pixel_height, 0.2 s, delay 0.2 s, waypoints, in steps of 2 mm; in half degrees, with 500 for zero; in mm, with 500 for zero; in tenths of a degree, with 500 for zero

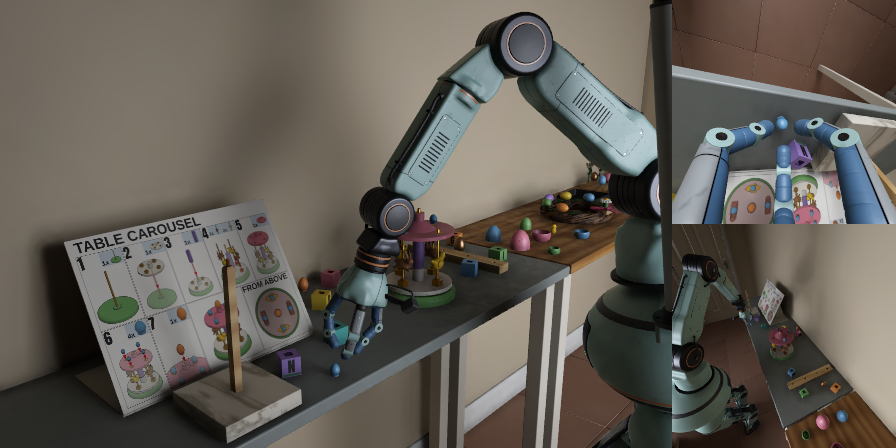R 7 496 1002, -29 95 -6, -82 -28 -49, 28, tips 0 -22 146, 19 11 147, -19 11 146. Base. Camera 1354, -1 26 97, 100 2 0

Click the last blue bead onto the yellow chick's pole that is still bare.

R345345429500500500501t500500500i500500500m500500500 B500500500
